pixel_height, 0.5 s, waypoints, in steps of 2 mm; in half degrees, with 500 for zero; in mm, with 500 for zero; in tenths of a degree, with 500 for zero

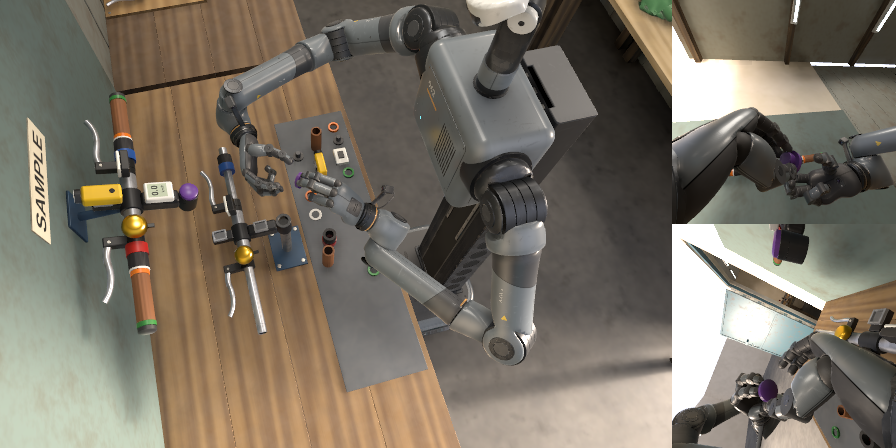R -92 1014 578, 90 -16 -42, -37 24 -90, 48, tips 17 14 124, 26 79 125, 6 79 125, -13 40 67. L -31 1004 550, -90 16 41, 24 96 15, 17, tips 17 -30 123, 25 -62 124, 6 -66 125, -14 -43 57. Base. Camera 2210, 3 91 41, 100 -3 0

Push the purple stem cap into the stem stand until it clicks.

R288175601505502510499t500499500i500500500r500500500 L307182603500500500485t504477492i499512496m500515493r500500500 B500500500
